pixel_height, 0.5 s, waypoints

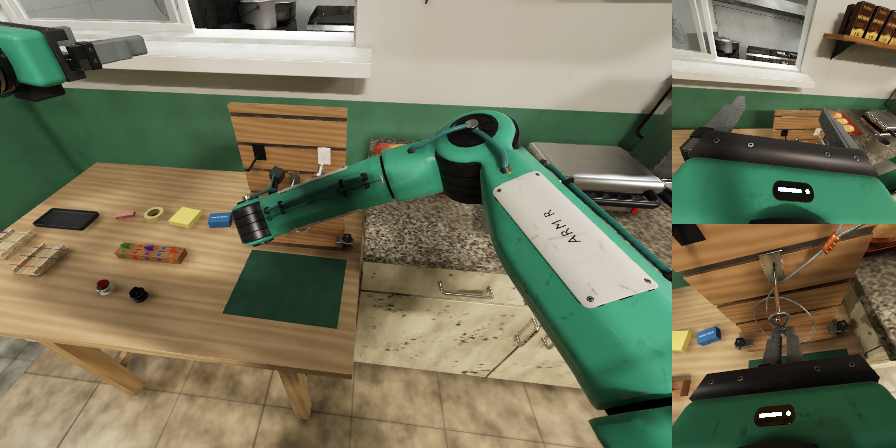R -125 475 544, 10 58 81, 99 0 -12, 8. L -313 83 434, 30 7 95, 95 3 -30, 110. Camera 675, 0 69 72, 100 0 0

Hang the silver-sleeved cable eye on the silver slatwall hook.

R289206190512499499492 L097040591500500500500
